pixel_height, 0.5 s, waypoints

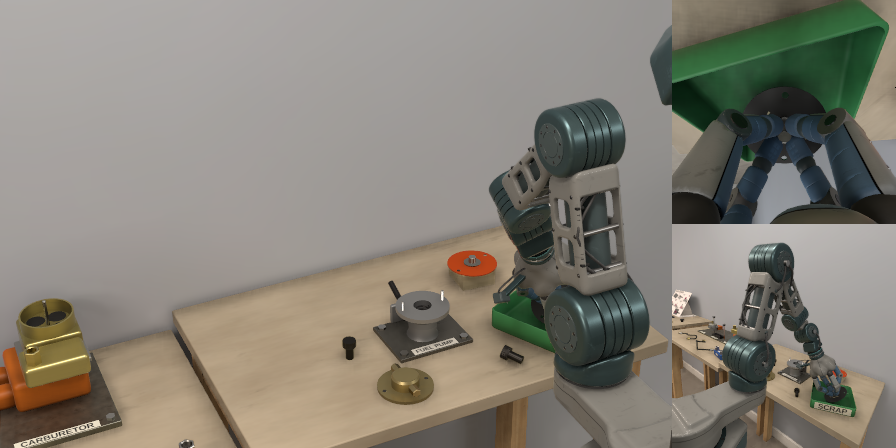R 349 1087 1684, 30 85 43, 10 -47 88, 12, tips 0 -14 159, 15 0 158, 0 16 158, -16 0 157. Base. Camera 1142, -2 48 88, 100 4 0

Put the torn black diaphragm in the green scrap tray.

R554301044501500500488t500513494i482500491m500482491r514500492 B500500500
